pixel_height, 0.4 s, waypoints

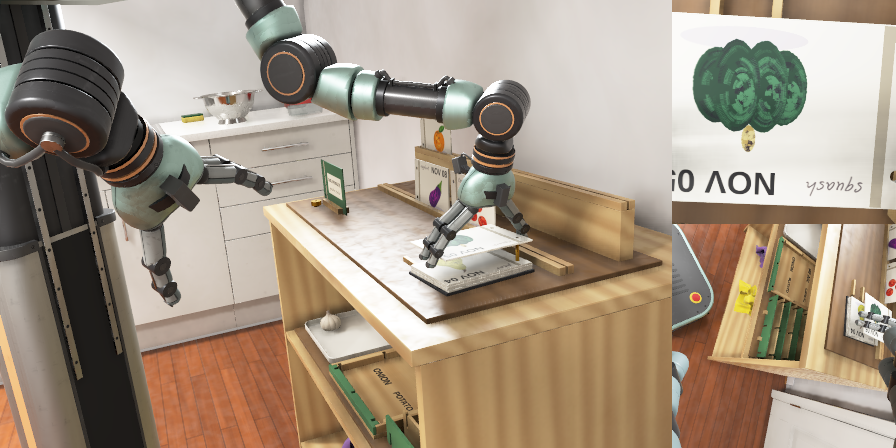R -148 180 619, 22 70 68, 62 -64 45, 126, tips 0 -75 146, 12 74 147, -12 74 147. L 191 333 929, -13 95 28, 92 1 38, 126, tips 0 89 136, 12 -87 138, -12 -88 138. Base. Camera 390, -3 28 96, 100 10 0

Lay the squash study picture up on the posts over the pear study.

R212234210 L474253047499499500500t500492504i500506503m500508504 B500500500
